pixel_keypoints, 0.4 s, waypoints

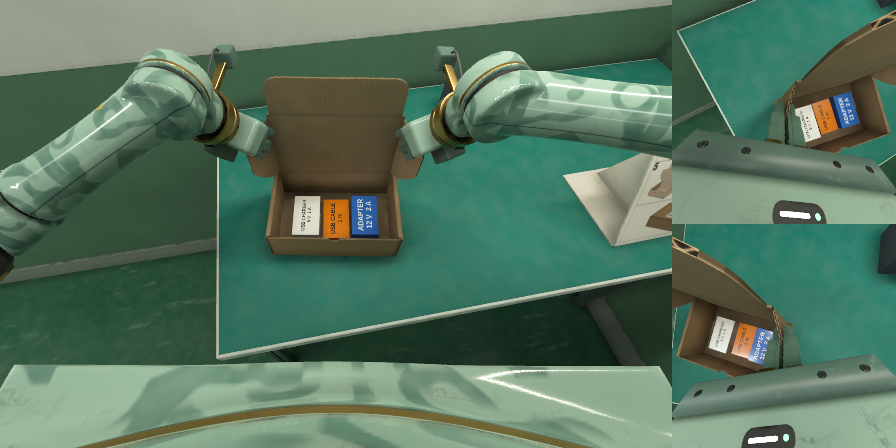R 127 -136 542, -23 0 97, 89 -41 21, 2. L -130 -139 542, 24 0 97, 88 43 -22, 2. Base. Camera 594, 0 -49 -87

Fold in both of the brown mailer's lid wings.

R578377491558391502568392492 L417374489438388501429389492 B500500500
